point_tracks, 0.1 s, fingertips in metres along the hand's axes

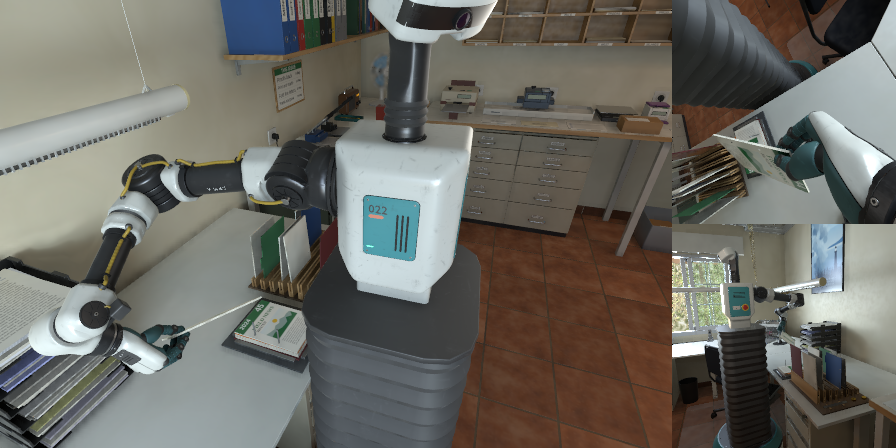R -329 234 788, 30 -12 95, 51 86 -5, 0, tips 16 39 124, 21 53 125, 4 51 124, -12 50 121, -27 55 108. Base. Camera 864, -4 -86 -51
0: (134.2, 359.9, 0.675)
1: (177.8, 329.1, 0.789)
2: (182.4, 337.4, 0.788)
3 thumb: (0.016, 0.039, 0.124)
4 index: (0.021, 0.053, 0.125)
5 middle: (0.004, 0.051, 0.124)
6 ring: (-0.012, 0.050, 0.121)
7 little: (-0.027, 0.055, 0.108)
base: (0.000, 0.000, 0.000)

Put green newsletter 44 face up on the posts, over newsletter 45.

0: (143.1, 361.0, 0.735)
1: (190.9, 328.7, 0.836)
2: (194.7, 337.1, 0.835)
3 thumb: (0.014, 0.070, 0.108)
4 index: (0.019, 0.033, 0.115)
5 middle: (0.005, 0.044, 0.120)
6 ring: (-0.011, 0.047, 0.119)
